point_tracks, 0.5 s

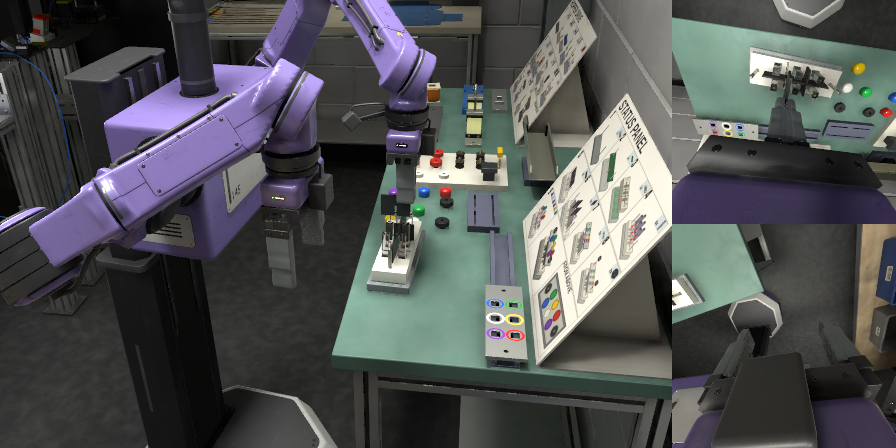R -47 41 893, 4 87 49, -31 48 -82, 94. L 116 -49 1148, 4 87 49, 24 -48 84, 2. Camera 672, -4 -87 -49
0: (291.4, 169.9, 0.834)
1: (313.2, 232.8, 0.940)
2: (281.8, 278.5, 0.846)
10: (405.8, 125.2, 1.090)
11: (406.2, 190.5, 1.157)
12: (404.1, 196.4, 1.139)

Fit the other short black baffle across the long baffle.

0: (291.5, 169.8, 0.834)
1: (313.3, 232.7, 0.940)
2: (281.8, 278.5, 0.846)
10: (413.1, 141.5, 1.100)
11: (407.8, 204.7, 1.169)
12: (405.9, 210.3, 1.152)
